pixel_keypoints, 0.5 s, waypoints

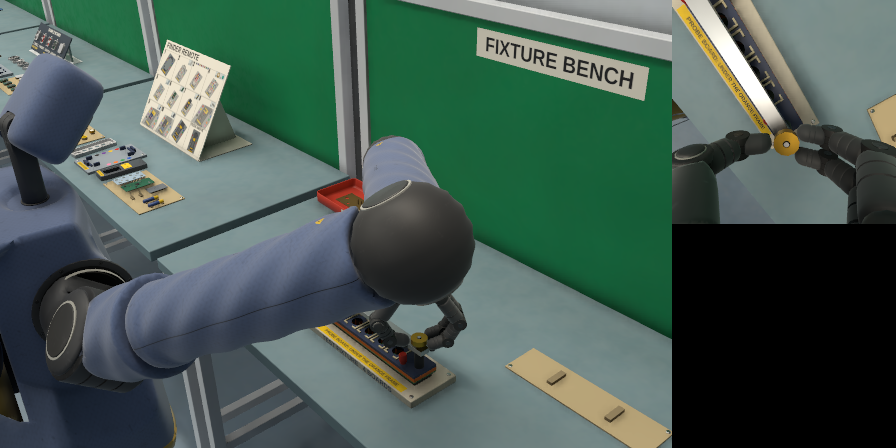R 143 209 1321, 6 87 49, 100 -7 1, 28, tips 0 -26 159, 15 24 160, -15 24 160. Base. Camera 927, -5 -87 -49

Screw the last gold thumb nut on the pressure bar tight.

R580592500573676501588676499t500503499i500496499m500496499 B500500500
